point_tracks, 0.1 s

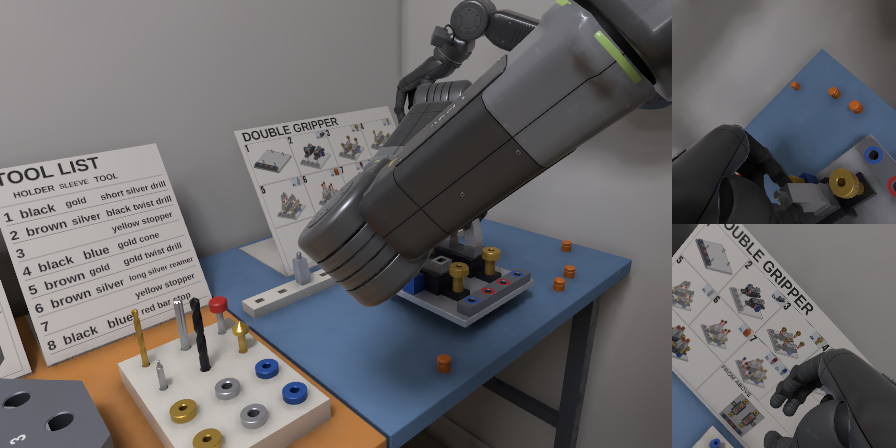R 163 -200 991, 5 93 36, -80 -18 57, 20, tips 15 29 124, 24 64 126, 6 65 125, -10 41 66, -21 39 59. L 225 -7 807, -6 89 46, -76 26 -60, 6, tips 15 -31 124, 15 -60 125, 6 -45 63, -10 -43 56, -22 -42 51. Base. Camera 425, -4 -93 -36
0: (416.2, 62.8, 0.948)
1: (424.3, 125.5, 0.979)
2: (406.5, 124.1, 1.002)
3: (0.015, 0.029, 0.124)
4: (0.024, 0.064, 0.126)
5: (0.006, 0.065, 0.125)
6: (-0.010, 0.041, 0.066)
7: (-0.021, 0.039, 0.059)
10: (486.1, 149.4, 0.752)
11: (466.6, 220.7, 0.799)
12: (475.9, 216.6, 0.815)
13: (0.015, -0.031, 0.124)
14: (0.015, -0.060, 0.125)
15: (0.006, -0.045, 0.063)
16: (-0.010, -0.043, 0.056)
17: (-0.022, -0.042, 0.051)
base: (0.000, 0.000, 0.000)

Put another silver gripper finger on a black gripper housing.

0: (416.3, 62.7, 0.948)
1: (424.4, 125.4, 0.979)
2: (406.5, 124.1, 1.002)
5: (0.006, 0.064, 0.125)
6: (-0.010, 0.041, 0.065)
7: (-0.021, 0.039, 0.060)
10: (486.2, 149.6, 0.752)
11: (467.8, 220.4, 0.801)
12: (474.9, 217.3, 0.813)
13: (0.017, -0.045, 0.120)
14: (0.018, -0.046, 0.120)
16: (-0.010, -0.043, 0.055)
17: (-0.021, -0.041, 0.051)
